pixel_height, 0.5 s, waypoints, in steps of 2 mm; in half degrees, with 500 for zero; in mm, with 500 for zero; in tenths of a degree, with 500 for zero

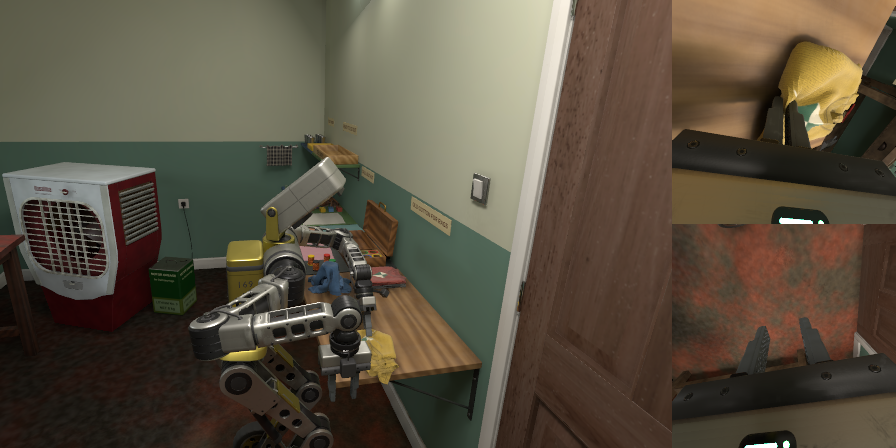R 32 659 773, 0 100 0, 98 0 21, 38. L 132 789 1225, 11 85 -52, 17 -53 -83, 5. Base. Camera 1570, 1 31 95, 100 -3 0

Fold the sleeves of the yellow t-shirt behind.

R342392456 L364324390509500502495 B500500500
